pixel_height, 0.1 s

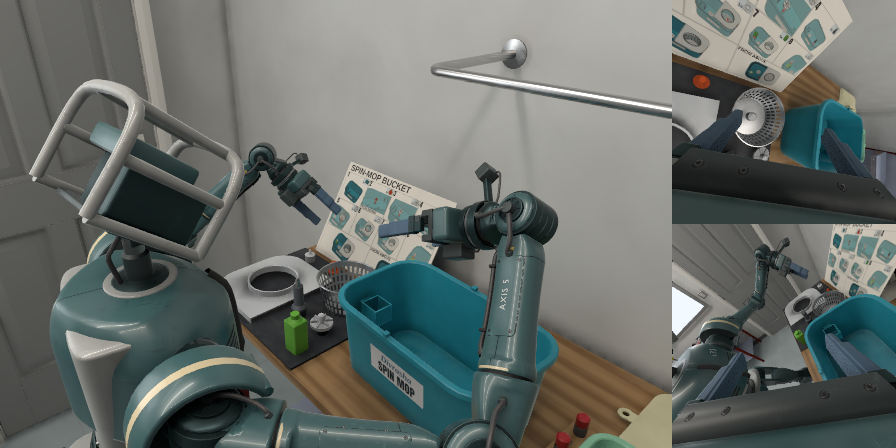R 120 394 738, -59 46 66, 80 39 45, 110. L -36 552 1152, 71 70 -12, 45 -57 -69, 110. Base. Camera 810, -1 45 89, 100 2 0

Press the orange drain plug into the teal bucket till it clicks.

R412235416 L332220236498495511500
